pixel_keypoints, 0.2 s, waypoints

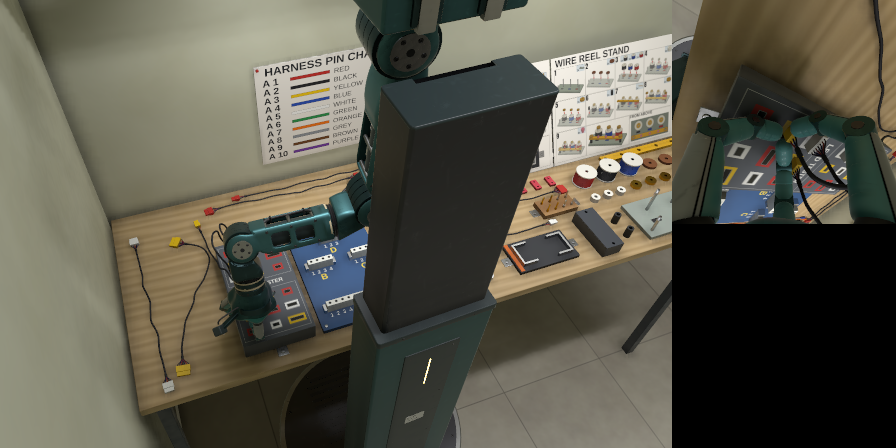R -184 206 1282, -13 48 87, -35 -84 41, 12, tips 0 -11 136, 15 8 138, -13 8 138. Base. Camera 1924, 2 -67 -75

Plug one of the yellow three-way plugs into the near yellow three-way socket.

R416610503416647504414634500t500496500i476486474m522487478 B500500500
